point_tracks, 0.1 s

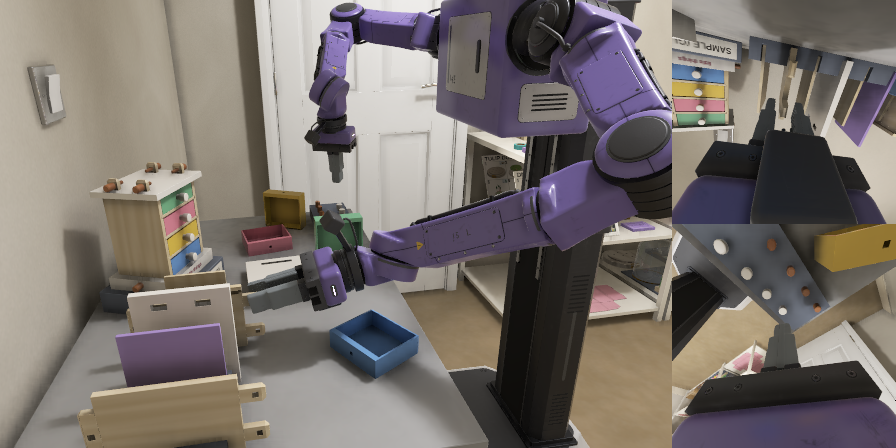R 4 -117 1162, 9 86 51, -94 -10 34, 0. L -113 105 687, -96 28 -6, 16 35 -92, 25. Base. Camera 428, -3 -93 -36
0: (332.0, 128.3, 1.101)
1: (340.4, 175.4, 1.158)
2: (332.8, 174.9, 1.165)
10: (336.2, 271.5, 0.695)
11: (257.0, 302.9, 0.666)
12: (256.8, 287.6, 0.708)
base: (0.000, 0.000, 0.000)

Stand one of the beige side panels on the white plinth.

0: (332.2, 128.1, 1.101)
1: (340.6, 175.3, 1.158)
2: (332.9, 174.8, 1.165)
10: (334.0, 272.1, 0.694)
11: (254.8, 303.6, 0.666)
12: (254.7, 288.3, 0.708)
